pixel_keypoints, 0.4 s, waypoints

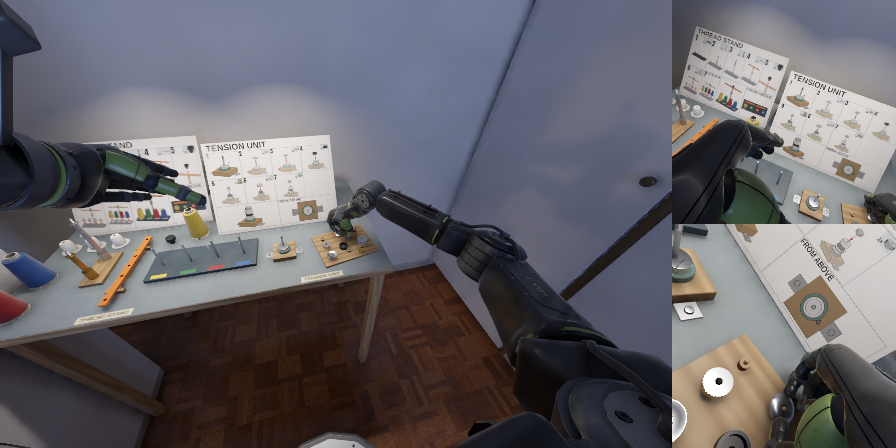R 11 36 764, 1 78 63, -69 -45 57, 12, tips 17 27 106, 18 64 107, 6 44 72, -10 40 64, -21 39 57. L -236 -58 342, 52 17 84, 74 39 -54, 96, tips 15 12 123, 21 -106 124, 4 -106 125, -13 -107 122, -28 -104 102. Camera 522, 0 -77 -63

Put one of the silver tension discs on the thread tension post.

R502470497504516502500511493t501503499i501496498m500500495r500500495l500501497 L225390501
